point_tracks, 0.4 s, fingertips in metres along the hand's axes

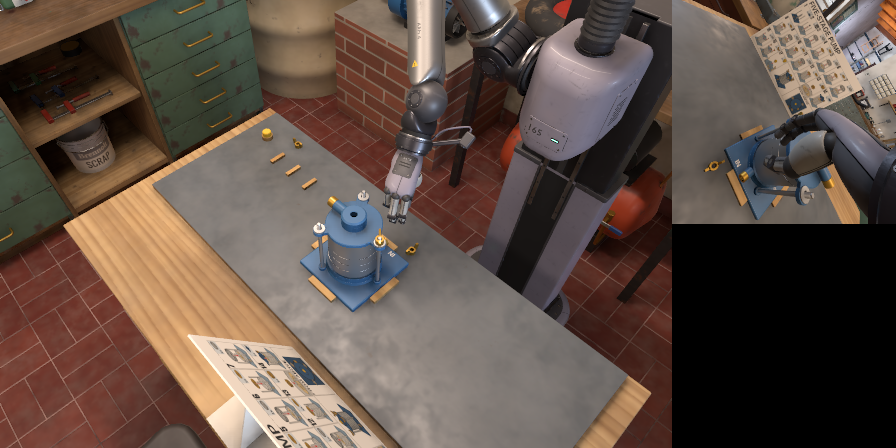R 124 -25 942, 2 62 78, -45 71 -55, 25, tips 13 20 105, 20 59 105, 5 58 106, -8 33 55. Base. Camera 1755, -3 -62 -78
0: (408.2, 163.2, 0.847)
1: (406.8, 201.1, 0.954)
2: (397.6, 218.1, 0.929)
3 thumb: (0.013, 0.020, 0.105)
4 index: (0.020, 0.059, 0.105)
5 middle: (0.005, 0.058, 0.106)
6 ring: (-0.008, 0.033, 0.055)
base: (0.000, 0.000, 0.000)

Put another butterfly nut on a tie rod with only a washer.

0: (412.2, 184.6, 0.913)
1: (403.9, 217.2, 1.021)
2: (409.5, 235.1, 0.993)
3 thumb: (0.013, 0.021, 0.105)
4 index: (0.020, 0.058, 0.105)
